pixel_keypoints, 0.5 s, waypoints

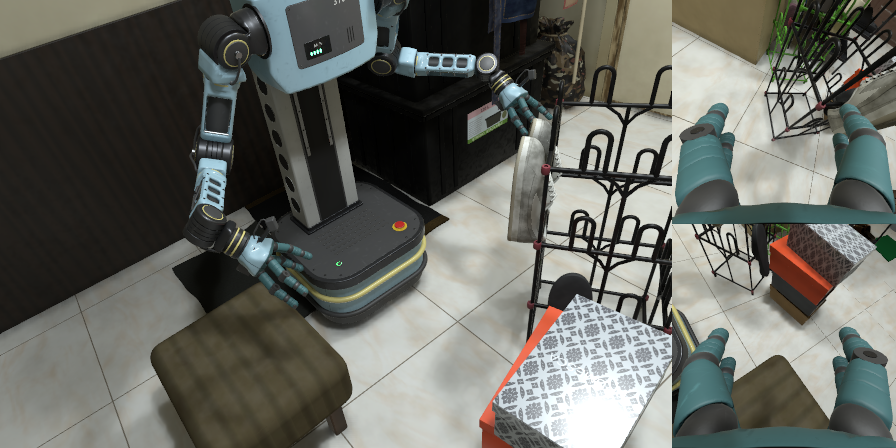R -76 113 1022, 83 50 24, -2 46 -89, 112, tips 19 -66 131, 19 66 131, -19 66 131, -19 -66 131. L 571 -286 1392, 59 79 -18, -61 30 -73, 112, tips 19 66 131, 19 -66 131, -19 -66 131, -19 66 131. Camera 1260, -17 -77 -62

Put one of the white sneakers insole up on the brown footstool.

R415544508467560508461613509 L671309506
